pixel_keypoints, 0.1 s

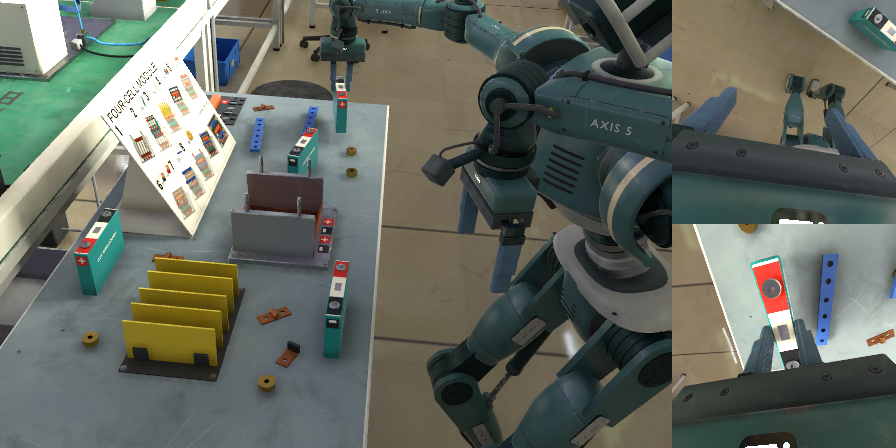R 12 -357 1738, -4 82 57, -100 0 -8, 27. L 182 34 835, -4 82 57, -17 -56 81, 110. Base. Camera 824, 4 -82 -57

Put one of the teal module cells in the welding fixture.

R507207469509278470500278470 L663415499628497499664591500 B500500500
